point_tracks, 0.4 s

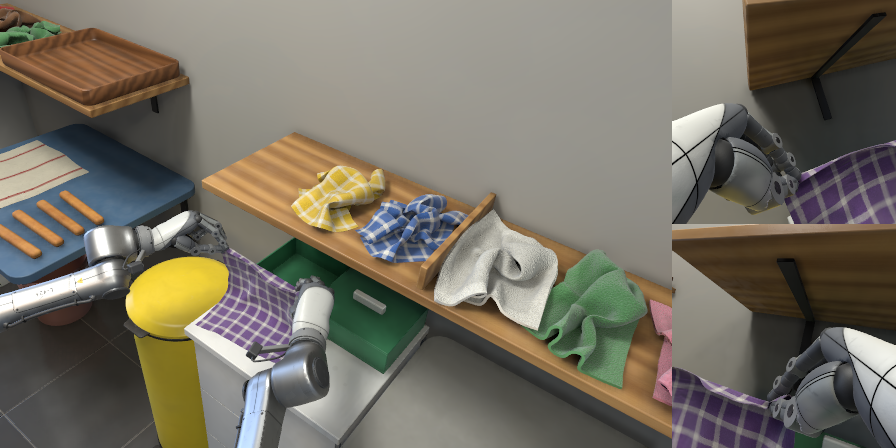R -69 142 1056, -20 -2 98, 38 -92 6, 0, tips 18 48 133, 26 59 136, 7 55 134, -11 47 60. L -256 51 1156, 69 45 56, -52 85 -5, 0, tips 18 -48 132, 26 -56 135, 6 -55 134, -11 -46 61. Base. Camera 1637, 7 -80 -60
0: (309.9, 303.5, 0.938)
1: (298.8, 298.0, 1.055)
2: (302.6, 288.8, 1.056)
3: (0.018, 0.048, 0.133)
4: (0.026, 0.059, 0.136)
5: (0.007, 0.055, 0.134)
6: (-0.011, 0.047, 0.060)
10: (172.4, 221.4, 1.089)
11: (217.0, 249.8, 1.156)
12: (221.8, 242.1, 1.157)
13: (0.018, -0.048, 0.132)
14: (0.026, -0.056, 0.135)
15: (0.006, -0.055, 0.134)
16: (-0.011, -0.046, 0.061)
base: (0.000, 0.000, 0.000)

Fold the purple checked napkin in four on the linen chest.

0: (313.7, 311.9, 0.936)
1: (296.7, 312.3, 1.048)
2: (298.9, 302.4, 1.051)
3: (0.019, 0.064, 0.125)
4: (0.023, 0.047, 0.131)
5: (0.006, 0.047, 0.130)
6: (-0.011, 0.046, 0.061)
10: (168.1, 232.1, 1.076)
11: (209.9, 263.5, 1.145)
12: (215.6, 256.3, 1.145)
13: (0.019, -0.063, 0.126)
14: (0.023, -0.048, 0.131)
15: (0.006, -0.048, 0.130)
